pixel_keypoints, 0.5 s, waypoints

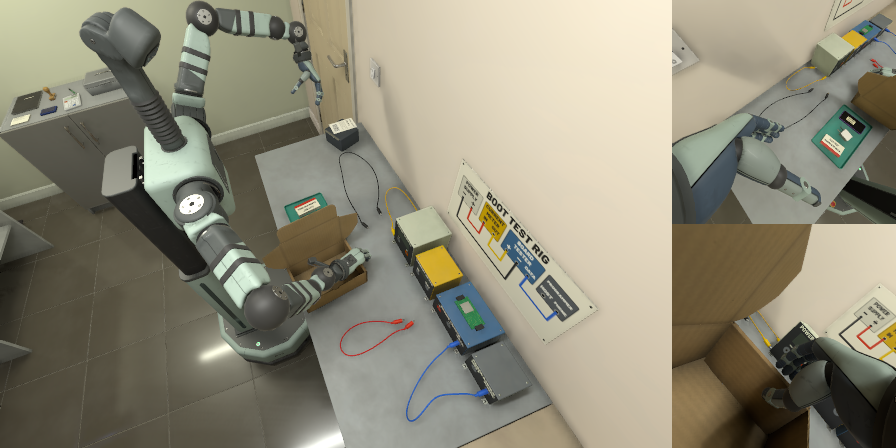R 74 122 1094, 30 25 92, 69 -73 -3, 30, tips 13 18 105, 18 61 106, 4 61 105, -10 61 102. L -108 -457 1163, -36 91 23, -87 -24 -43, 81, tips 13 10 103, 18 -89 104, 3 -89 105, -11 -90 102. Base. Camera 1034, -10 -58 -81

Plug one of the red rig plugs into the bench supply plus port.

R510535469514554473527534472t500500500i500500500m500500500r500500500 L481259500456301500482318500 B500500500
